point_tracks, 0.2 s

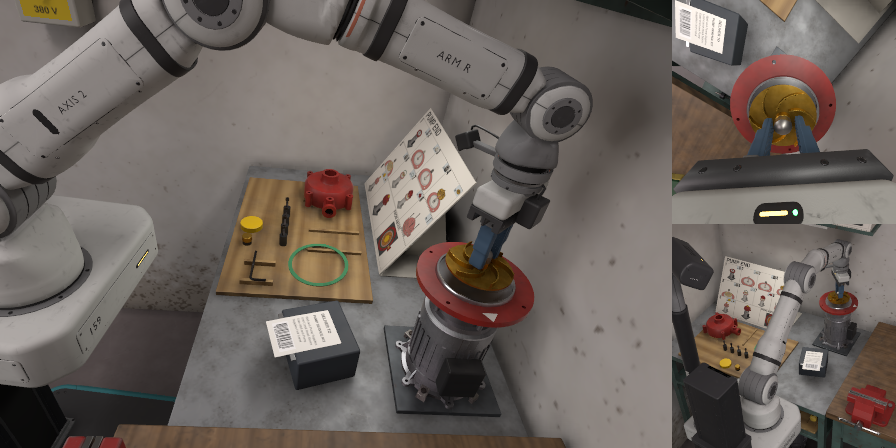R 219 44 596, -11 81 58, 74 -33 59, 30. Base. Camera 637, 11 -81 -58
0: (514.4, 181.8, 0.527)
1: (475.5, 259.3, 0.582)
2: (493.4, 246.7, 0.611)
base: (0.000, 0.000, 0.000)

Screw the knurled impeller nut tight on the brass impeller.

0: (514.2, 181.6, 0.526)
1: (483.1, 256.5, 0.588)
2: (485.6, 249.2, 0.603)
